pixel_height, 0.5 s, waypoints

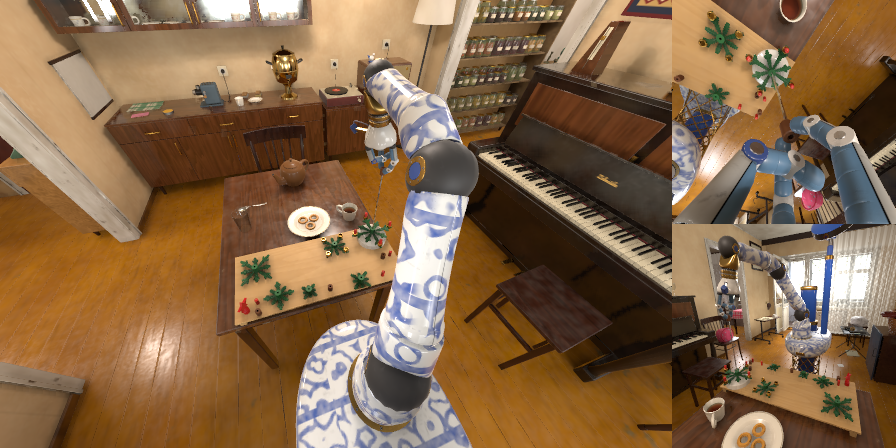R 142 395 609, 17 98 6, 92 -18 35, 24, tips 0 28 102, 15 8 148, -13 6 146. Base. Head -18 47. Camera 777, 0 73 68, 100 0 0

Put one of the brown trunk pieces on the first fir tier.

R379175354506500487485t500500499i489498496m509500496 B500500500
